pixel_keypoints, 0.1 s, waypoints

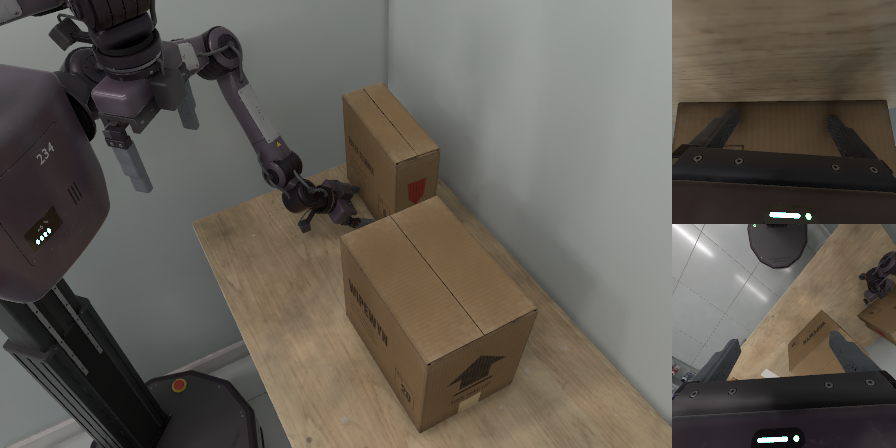R -211 -93 710, 6 66 75, 31 -72 62, 110. L 72 -45 1454, 74 9 66, -40 -73 55, 110. Camera 1091, -6 -66 -75

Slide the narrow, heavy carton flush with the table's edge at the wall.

R300263501 L519450510541434509564487510
